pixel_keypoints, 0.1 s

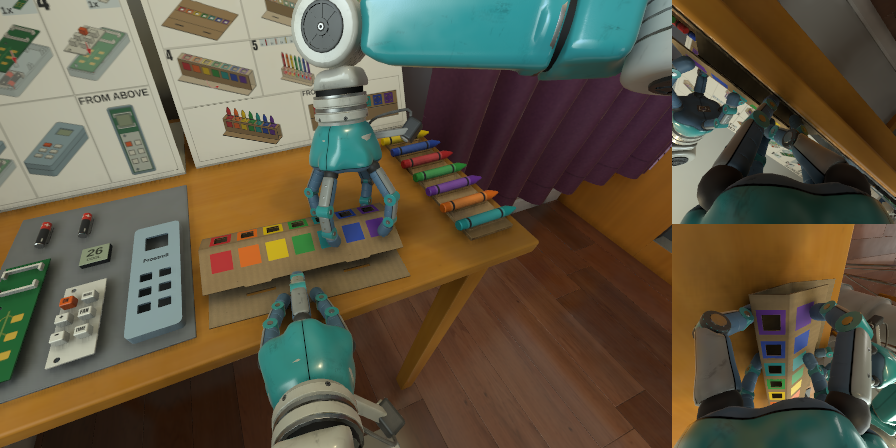R 20 -2 390, 10 90 42, -49 41 -77, 72, tips 0 -43 123, 44 0 123, 0 43 123, -42 0 123. L -38 88 330, -18 -36 92, 9 92 38, 0, tips 0 -22 111, 17 0 131, 0 -25 130, -18 0 130. Base. Head -20 47. Camera 314, 0 -68 -73

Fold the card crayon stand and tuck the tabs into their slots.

R506355502528478499498518508t500500500i498500500m500499500r500500500 L475762527465634521463612523t500498498i500500500m500503500r501500500
